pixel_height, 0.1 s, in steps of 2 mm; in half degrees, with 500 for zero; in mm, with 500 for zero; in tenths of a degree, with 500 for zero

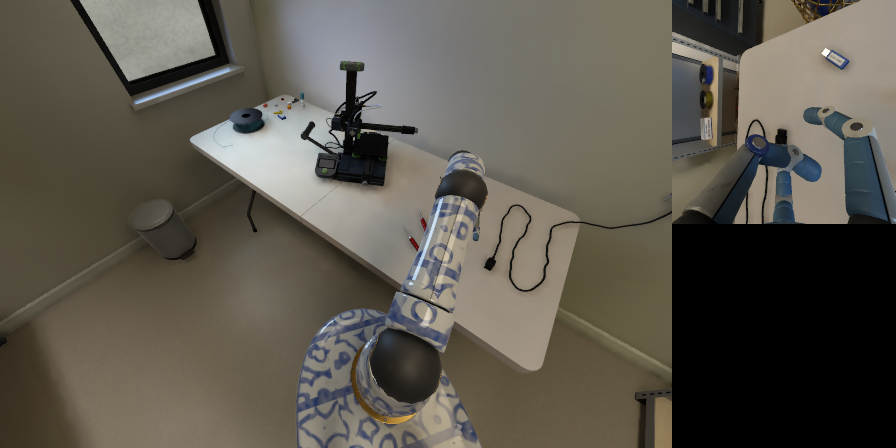R 441 659 469, 19 71 -68, -19 70 69, 48, tips 0 28 102, 30 17 146, -30 17 146. Base. Camera 1529, 0 78 63, 100 0 0

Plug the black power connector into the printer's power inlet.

R470239435500500500501t500500500i500500500m500500500 B527510466
